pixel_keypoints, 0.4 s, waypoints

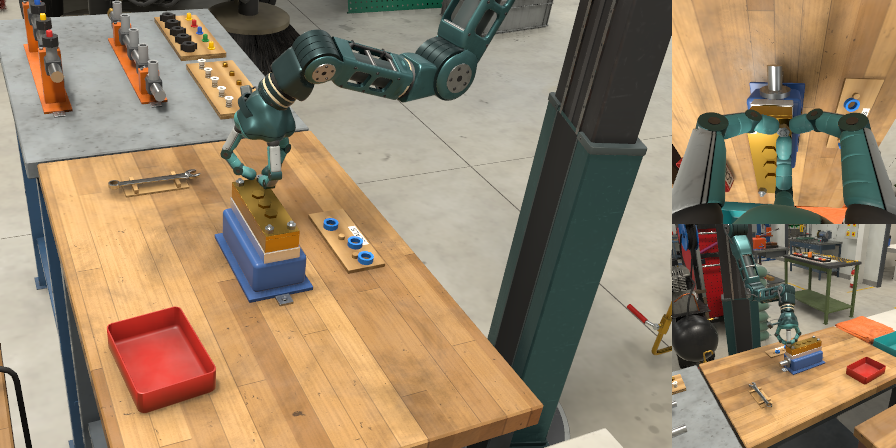R -128 -73 1339, -12 84 53, 99 15 -1, 15, tips 0 -15 136, 14 8 137, -14 8 137. Base. Camera 807, 9 -83 -55

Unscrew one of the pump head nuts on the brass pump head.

R429337499418426509429443489t500500500i501500500m499501500 B500500500
